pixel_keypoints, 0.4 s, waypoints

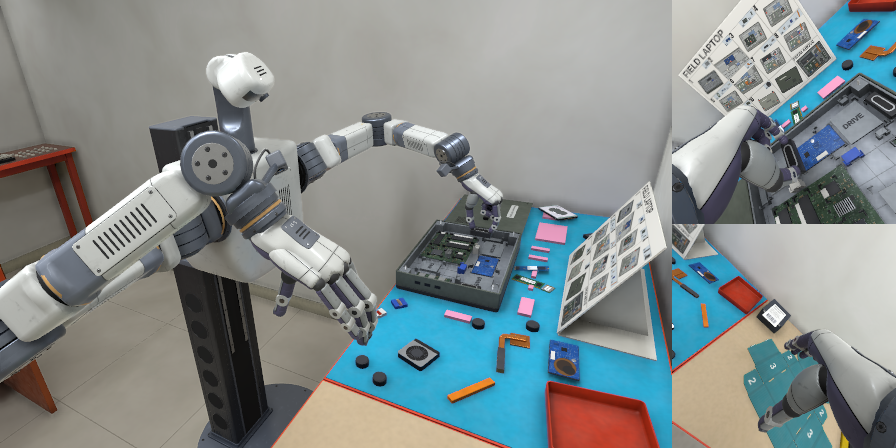R -17 114 535, 5 91 41, 94 9 -32, 96, tips 15 -12 123, 21 106 124, 4 106 125, -13 107 122, -28 104 102. L 394 6 1144, 5 91 41, -83 -20 53, 23, tips 15 -20 125, 16 -71 126, 7 -45 63, -10 -43 56, -22 -41 51. Base. Camera 628, -5 -91 -41

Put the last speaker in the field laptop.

R479506500 L661432584652490577661493585t501487498i501514497m500500501r500500500l501501501 B500500500
